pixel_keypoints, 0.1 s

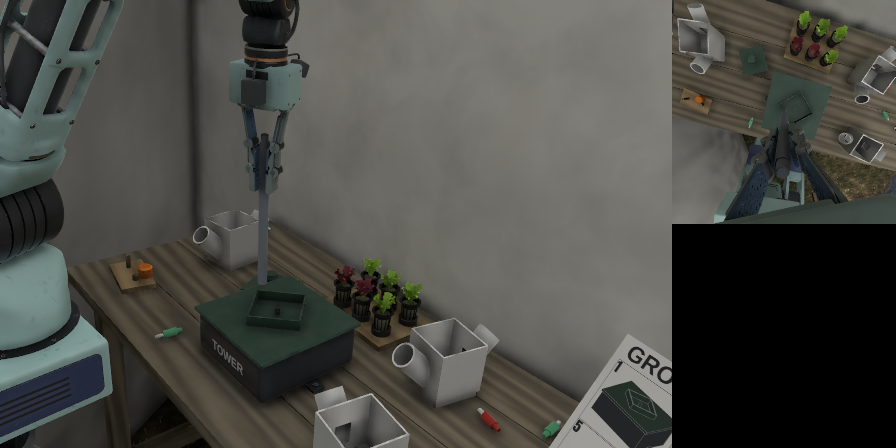R -116 -73 972, -7 91 41, 94 19 -28, 15. Base. Camera 653, 7 -91 -40

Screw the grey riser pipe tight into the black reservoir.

R443327482434438480446441484
